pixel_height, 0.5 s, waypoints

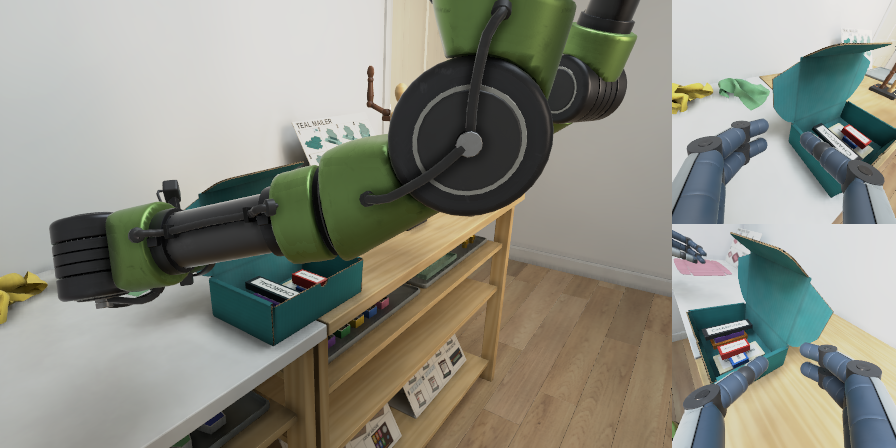R 50 260 943, -91 39 -13, -25 -26 93, 34, tips 0 -26 145, 12 25 147, -12 25 147. L -217 251 616, -27 38 89, 96 0 29, 34, tips 0 26 146, 12 -25 147, -12 -25 147. Base. Camera 436, 0 32 95, 100 1 0

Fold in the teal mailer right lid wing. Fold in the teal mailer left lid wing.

R361188186470534501499t500501500i500501500m500501500 L187251185500500500501t500501500i500500500m500500500 B500500500
